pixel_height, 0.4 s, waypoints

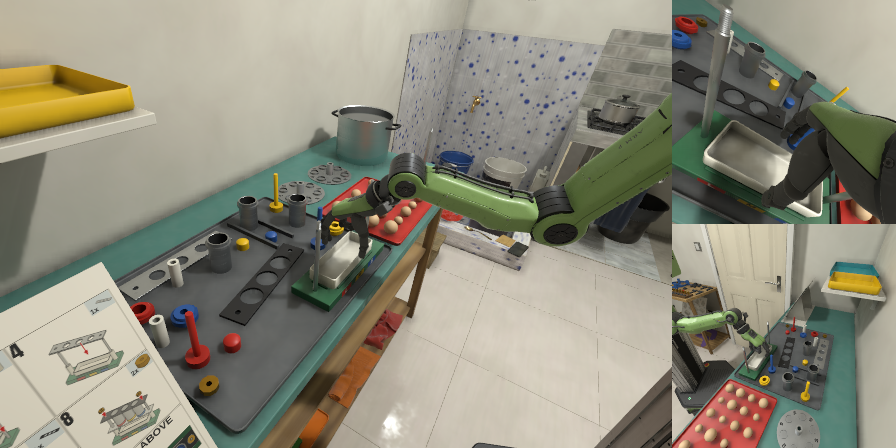R 53 470 638, -1 100 -3, -85 0 53, 76, tips 15 1 125, 24 92 125, 6 92 125, -10 40 66. Base. Camera 545, 4 55 84, 100 -7 0

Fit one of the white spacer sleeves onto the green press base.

R344240085500501500499t500501500i500499500m500499500r500500500 B500500500
